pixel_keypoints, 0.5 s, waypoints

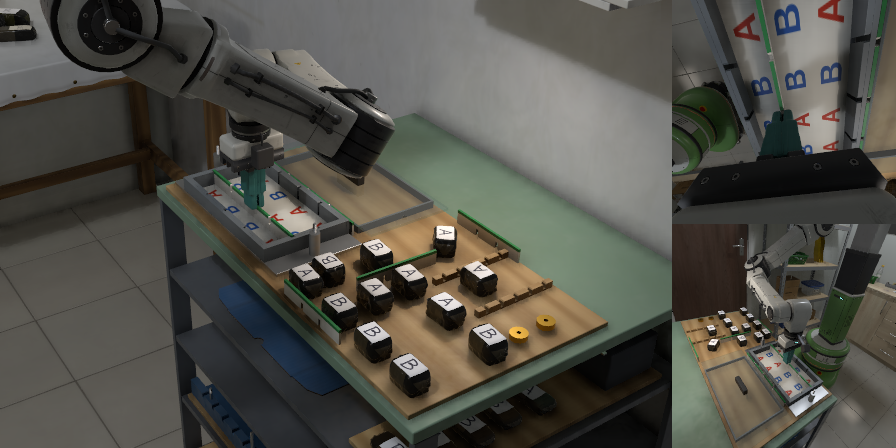R -139 -42 1647, -1 86 51, 83 -28 48, 3. Base. Camera 871, 1 -86 -52

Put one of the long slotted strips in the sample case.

R415368501408467498427459503 B500500500
